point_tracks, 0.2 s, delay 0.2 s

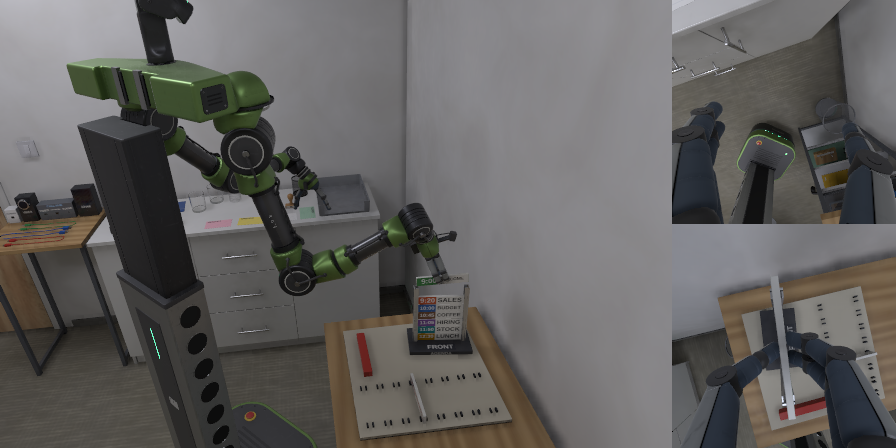R 307 152 1379, 43 84 34, -7 40 -91, 2, tips 0 -11 145, 12 8 146, -12 9 146. L -103 -77 2052, 11 85 51, 95 6 -30, 126, tips 0 75 145, 12 -74 147, -12 -74 147. Base. Camera 1870, -6 -88 -47
0: (426.0, 241.3, 1.339)
1: (440.5, 273.6, 1.389)
2: (441.5, 277.4, 1.369)
3: (0.000, -0.011, 0.145)
4: (0.012, 0.008, 0.146)
5: (-0.012, 0.009, 0.146)
10: (307.4, 180.1, 1.990)
11: (327.2, 206.0, 2.029)
12: (295.5, 204.2, 2.074)
13: (0.000, 0.075, 0.145)
14: (0.012, -0.074, 0.147)
15: (-0.012, -0.074, 0.147)
base: (0.000, 0.000, 0.000)

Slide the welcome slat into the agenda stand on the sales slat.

0: (425.2, 246.1, 1.347)
1: (439.7, 278.3, 1.396)
2: (440.6, 281.8, 1.377)
3: (0.000, 0.002, 0.139)
4: (0.012, -0.005, 0.140)
5: (-0.012, -0.004, 0.141)
10: (307.4, 180.1, 1.990)
11: (327.2, 206.0, 2.030)
12: (295.5, 204.2, 2.074)
